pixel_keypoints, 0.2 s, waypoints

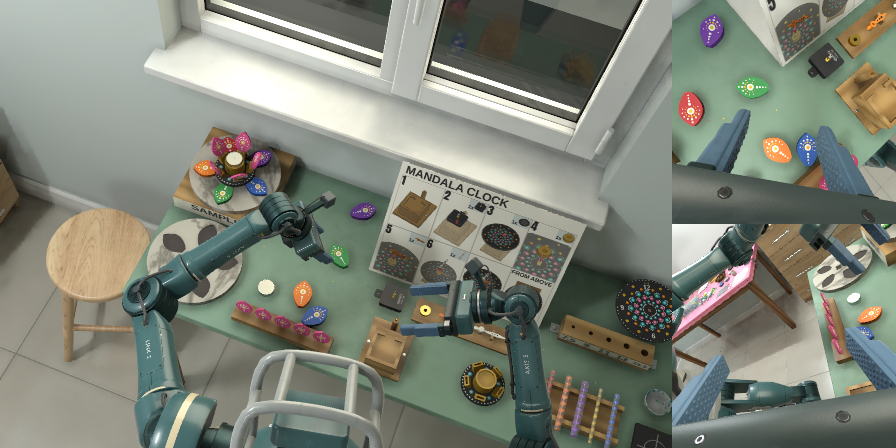R 147 166 1585, -94 8 32, 23 -55 80, 110. L -29 45 1764, 39 33 86, 29 84 -46, 62. Base. Camera 1759, 7 -49 -87

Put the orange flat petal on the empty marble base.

R636620501569658501579594501 L462502501491554501480505501 B601514612
